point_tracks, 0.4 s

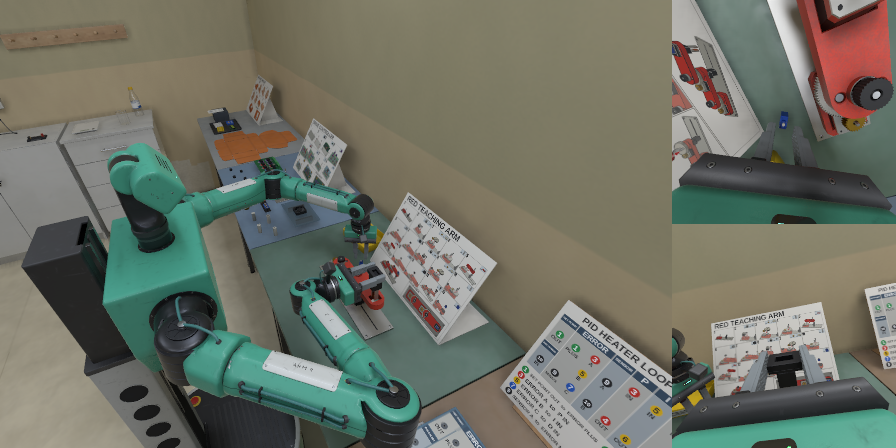R 109 133 974, 91 -27 32, 41 52 -75, 44. L 92 114 1308, 4 82 58, -99 -5 14, 25. Base. Camera 1713, -4 -81 -58
0: (335.1, 285.7, 0.936)
1: (369.2, 264.4, 0.998)
2: (380.8, 278.9, 0.950)
10: (359.8, 227.5, 1.239)
11: (353.8, 253.5, 1.312)
12: (366.0, 254.2, 1.305)
base: (0.000, 0.000, 0.000)

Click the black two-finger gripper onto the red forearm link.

0: (335.3, 288.6, 0.942)
1: (370.1, 268.4, 1.000)
2: (379.8, 280.6, 0.960)
